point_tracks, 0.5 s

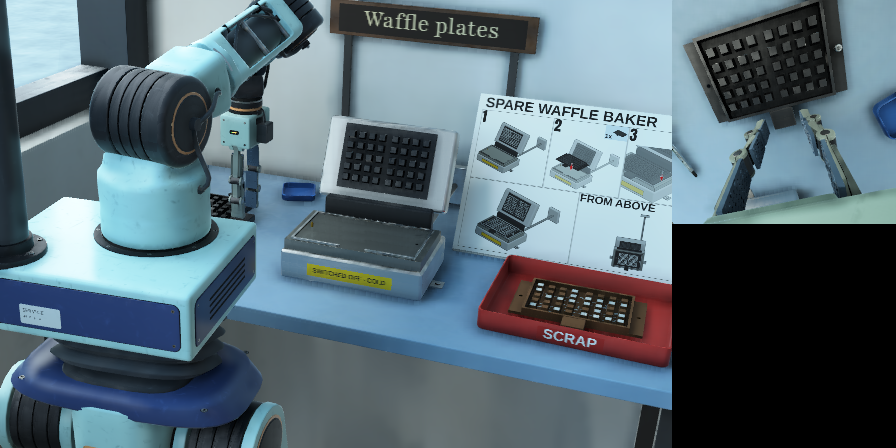R -176 -44 1818, -4 92 38, 35 -35 87, 49. Base. Camera 713, 4 -92 -39
0: (244.3, 141.3, 1.772)
1: (236.3, 206.4, 1.788)
2: (251.8, 194.8, 1.848)
base: (0.000, 0.000, 0.000)

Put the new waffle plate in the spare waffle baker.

0: (245.0, 152.4, 1.780)
1: (236.7, 217.1, 1.796)
2: (252.0, 205.0, 1.857)
